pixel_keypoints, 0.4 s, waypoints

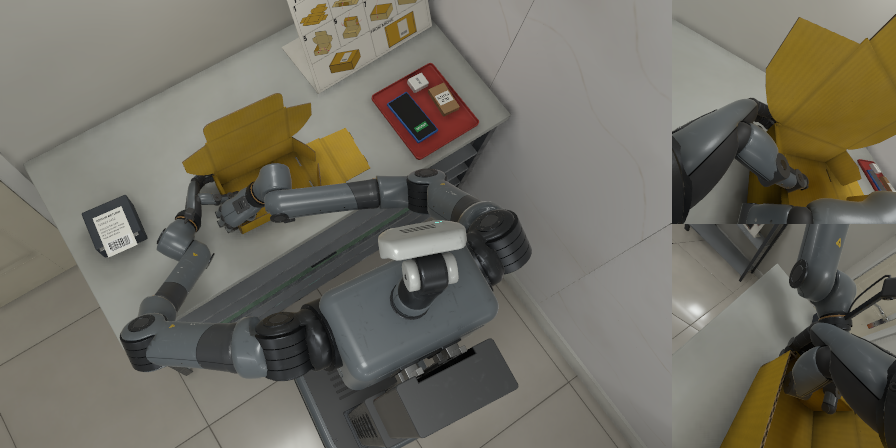R -253 -5 1617, -14 18 97, -88 42 -21, 9, tips 15 35 122, 25 60 124, 6 61 124, -14 63 121. L -288 -108 1618, 81 -35 47, 55 72 -42, 79, tips 20 2 124, 28 -94 125, 6 -94 125, -17 -95 121. Base. Camera 1572, 4 -33 -94

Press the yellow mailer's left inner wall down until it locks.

R401480502406492501399497502t500501500i500499500m500500500r500500500 L348465508398458510383425505t483493499i500500500m500500500r500500500 B500500500
